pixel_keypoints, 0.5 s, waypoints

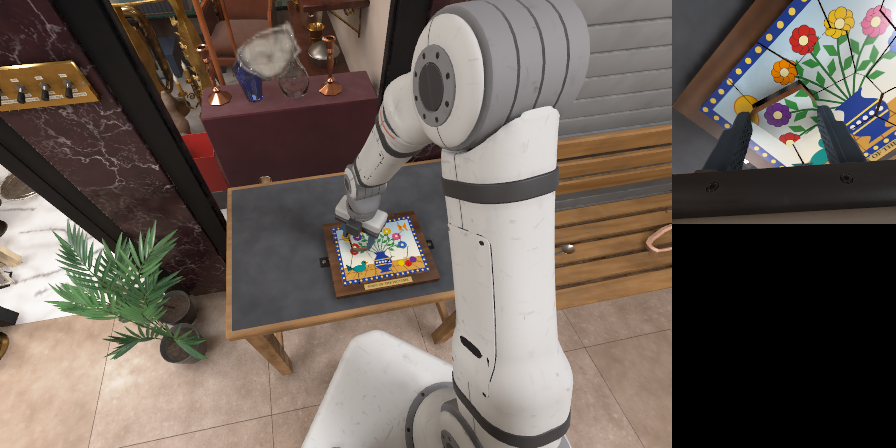R 57 35 790, 0 54 84, 87 41 -27, 58. Base. Head 26 57. Camera 739, 0 -55 -84

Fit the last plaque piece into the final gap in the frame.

R524482513509513510533531512 B500500500 E499500
